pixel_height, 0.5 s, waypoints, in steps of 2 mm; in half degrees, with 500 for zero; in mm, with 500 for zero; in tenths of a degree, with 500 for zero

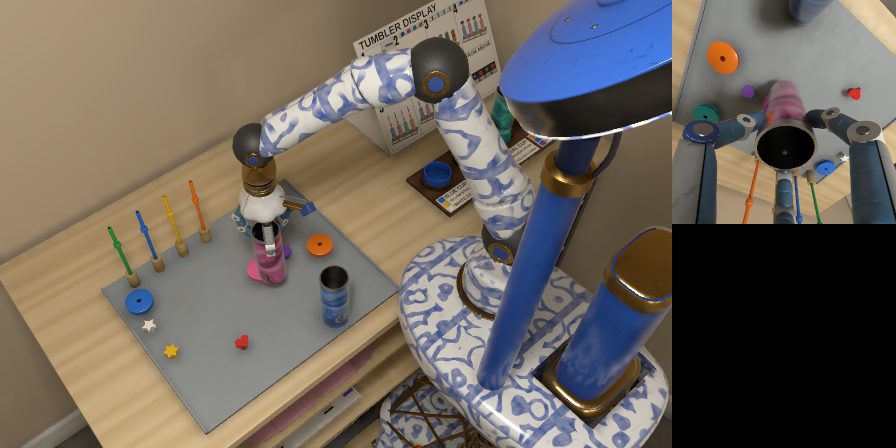R -155 1047 793, -1 100 0, -74 -1 -67, 50, tips 0 -31 146, 29 17 146, -30 18 146. Base. Camera 2084, -1 79 62, 100 2 0

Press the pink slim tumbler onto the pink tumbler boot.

R347181525500500499485t500530486i462477476m538478477 B500500500
